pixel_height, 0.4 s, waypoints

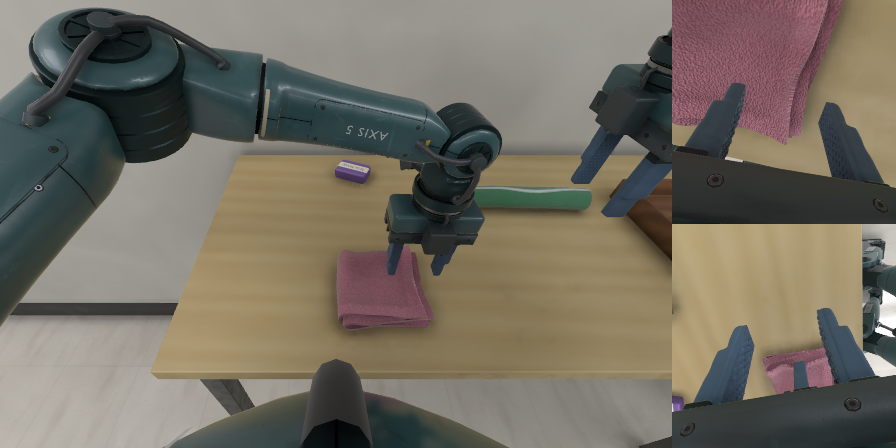R 309 226 287, 0 100 -1, 3 -1 -100, 50. L 118 373 289, -5 100 -1, 100 5 2, 58. Base. Head 0 45. Camera 444, 0 70 71, 100 0 0

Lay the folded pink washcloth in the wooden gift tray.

R600189218 L418257088500500511500 B500500500 E501500
